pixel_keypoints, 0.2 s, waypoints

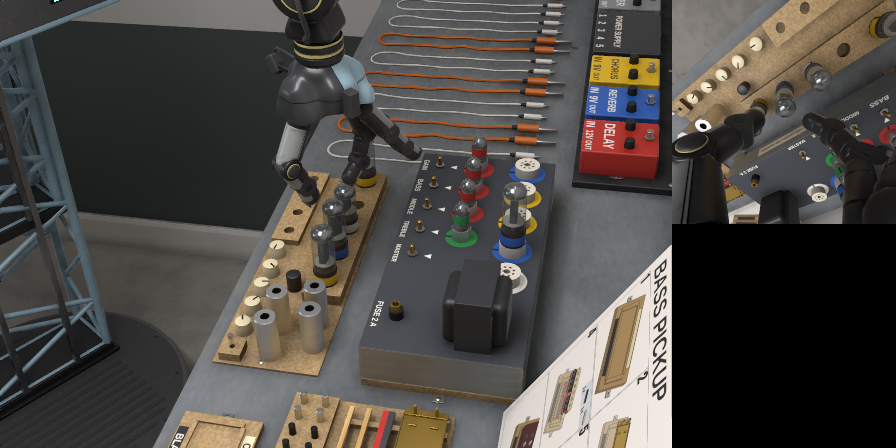R -8 -58 1321, 7 80 59, 79 -41 46, 41, tips 0 -33 176, 30 124 157, 0 31 178, -30 116 164. Camera 867, -7 -80 -59

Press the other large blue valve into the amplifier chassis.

R487316503477449503511423502t500500499i500500500m500500500r500505495
